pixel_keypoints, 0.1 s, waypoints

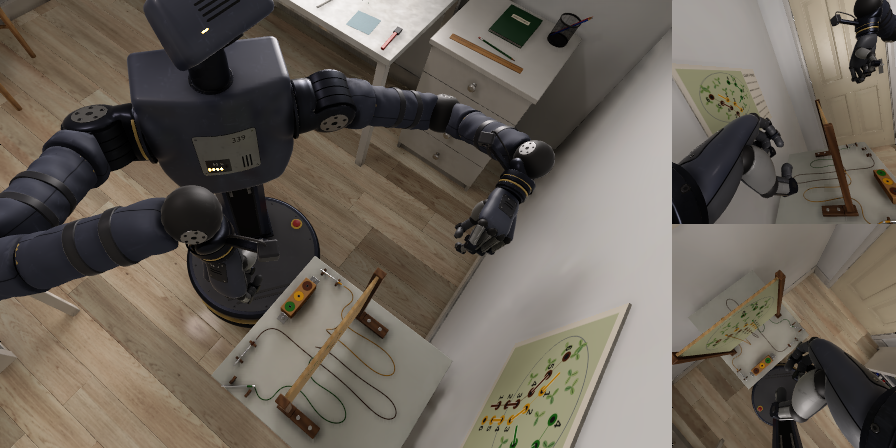R -126 74 700, 34 -9 94, -25 95 18, 16, tips 17 24 106, 17 66 108, 6 44 74, -10 40 67, -22 39 60. L 232 40 785, -59 63 51, 21 -49 84, 16, tips 17 -24 107, 17 -66 108, 6 -44 75, -10 -40 66, -21 -39 60. Base. Camera 1791, 9 -44 -89

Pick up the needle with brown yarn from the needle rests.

R387597569431556552425576556t500501500i500498500m500500500r500500499l500500500 L651508494596555477594564482t501496500i501503500m499500500r500500501l500500500
